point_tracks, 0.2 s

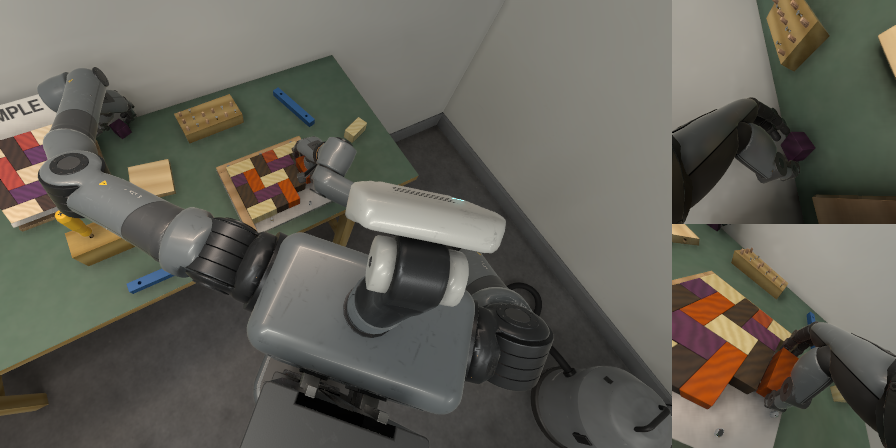R -84 -163 983, -12 37 92, -48 -83 28, 68, tips 17 5 124, 27 89 125, 6 89 124, -14 43 56. L -637 -295 995, -48 25 84, -59 61 -53, 45, tips 17 -16 124, 26 -78 125, 6 -78 125, -13 -40 66. Base. Camera 905, 10 -40 -91
0: (307.3, 141.3, 0.872)
1: (312.6, 178.3, 0.971)
2: (298.6, 154.1, 0.995)
3: (0.017, 0.005, 0.124)
4: (0.027, 0.089, 0.125)
5: (0.006, 0.089, 0.124)
6: (-0.014, 0.043, 0.056)
10: (112.7, 97.9, 0.894)
11: (104.6, 126.3, 0.978)
12: (125.3, 116.0, 1.012)
13: (0.017, -0.016, 0.124)
14: (0.026, -0.078, 0.125)
15: (0.006, -0.078, 0.125)
16: (-0.013, -0.040, 0.066)
base: (0.000, 0.000, 0.000)

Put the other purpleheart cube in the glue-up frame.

0: (306.7, 145.8, 0.888)
1: (310.9, 179.8, 0.989)
2: (299.2, 159.6, 1.009)
3: (0.017, 0.006, 0.124)
6: (-0.013, 0.042, 0.056)
10: (116.2, 103.0, 0.911)
11: (110.0, 128.9, 0.999)
12: (125.9, 121.0, 1.025)
13: (0.017, -0.022, 0.124)
14: (0.026, -0.072, 0.125)
15: (0.006, -0.072, 0.125)
